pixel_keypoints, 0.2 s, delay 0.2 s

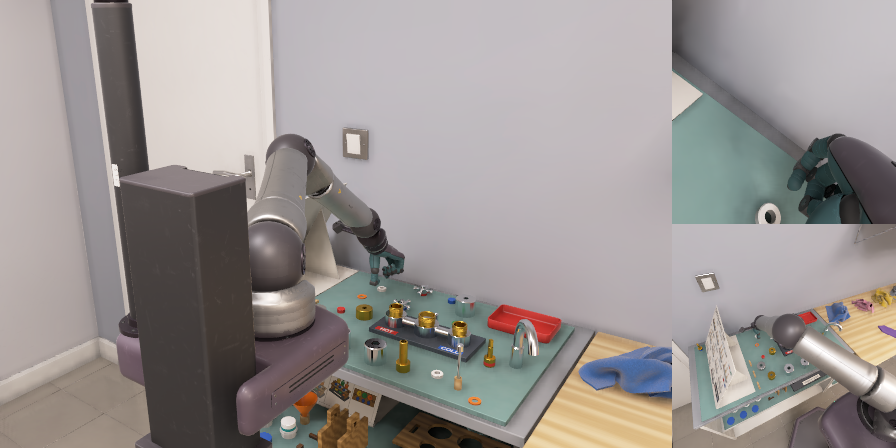R 127 160 1698, 1 95 31, 58 -26 77, 21, tips 16 22 106, 17 73 107, 6 43 75, -10 40 66, -21 39 59. Base. Camera 724, -1 -95 -32

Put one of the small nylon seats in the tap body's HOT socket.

R546538505542602507548596503t501505500i501495500m500500499r500500500l501499500 B500500500
